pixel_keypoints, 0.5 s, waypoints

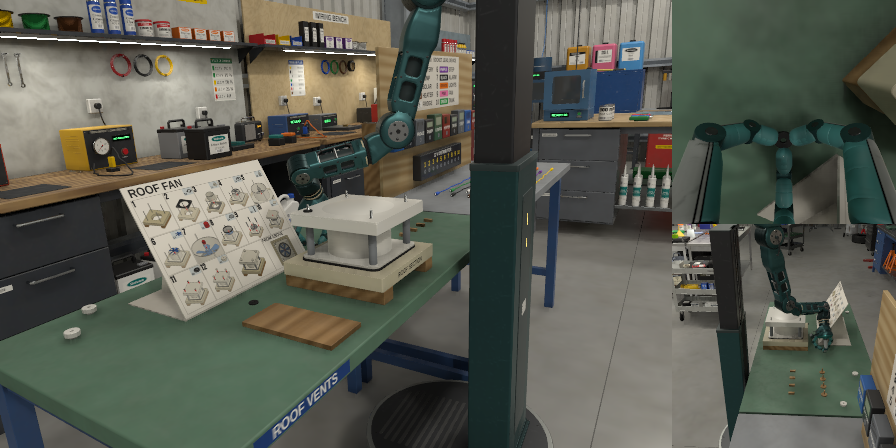R -50 65 1419, 6 96 26, -40 26 -88, 16, tips 0 -17 135, 14 8 135, -14 8 135. Base. Camera 1233, -6 -96 -26

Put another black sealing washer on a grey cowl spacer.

R477420470476484467474485475t500504498i495497497m506497497
